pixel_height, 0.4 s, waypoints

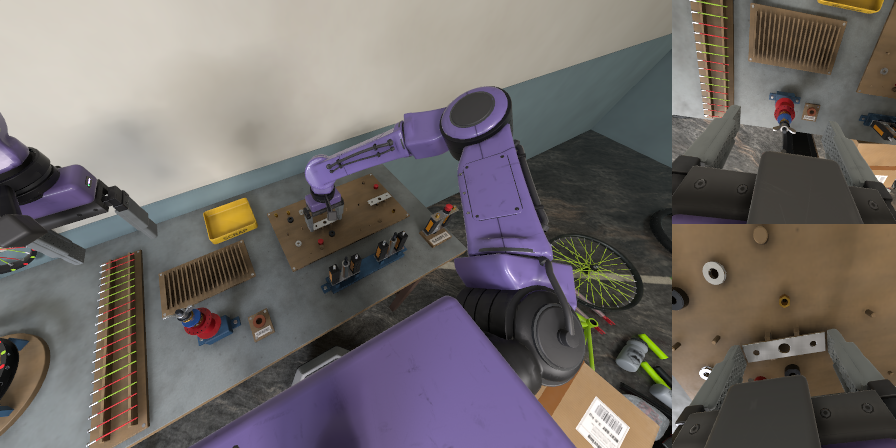R -37 595 437, 0 100 0, 88 0 48, 94. L -357 309 186, 0 100 0, 89 0 45, 94. Base. Head -27 55. Camera 621, 0 82 58, 100 0 0

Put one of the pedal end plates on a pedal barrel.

R324220021500500500501 L112240312 B500500500
